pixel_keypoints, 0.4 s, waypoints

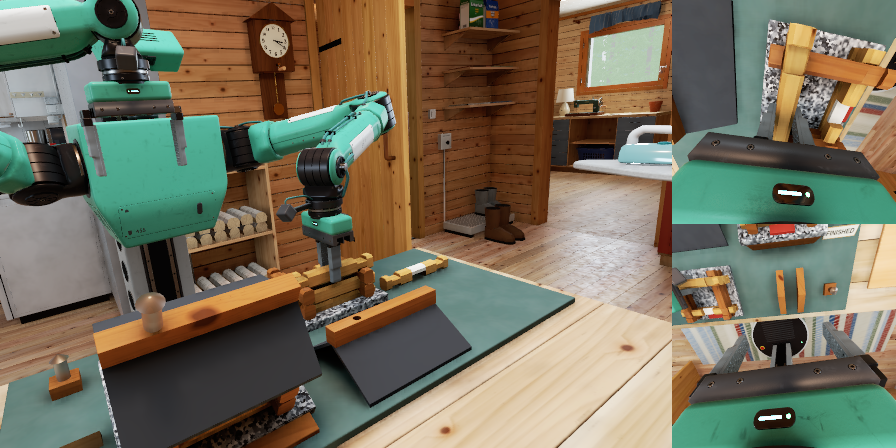R -306 -97 644, 8 96 26, -77 22 -60, 110. L -11 97 798, 8 96 26, -56 -17 81, 23. Camera 1151, -8 -96 -26

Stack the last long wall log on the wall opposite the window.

R292289500348400500262416500 L489489502486569511504582493
